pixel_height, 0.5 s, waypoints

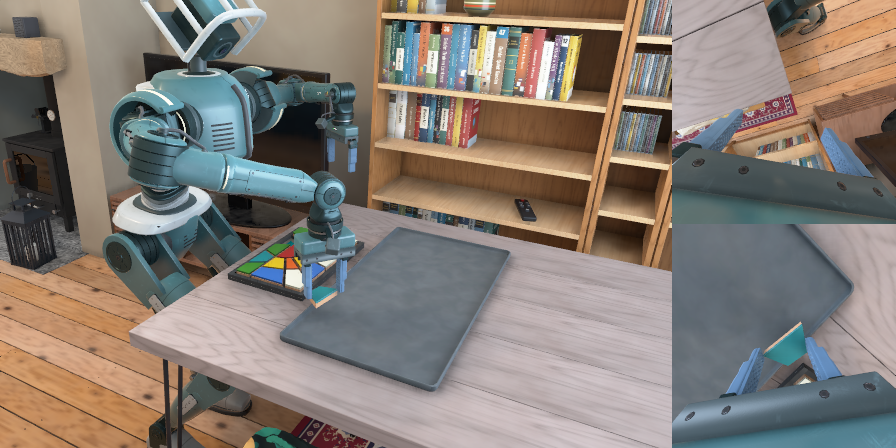R -10 559 985, 1 100 0, -91 1 -40, 58. L 27 497 1645, 0 100 0, -51 0 86, 109. Base. Camera 621, 1 39 92, 100 -2 0

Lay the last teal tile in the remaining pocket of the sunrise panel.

R310263065501608500492 L340162124 B500500500
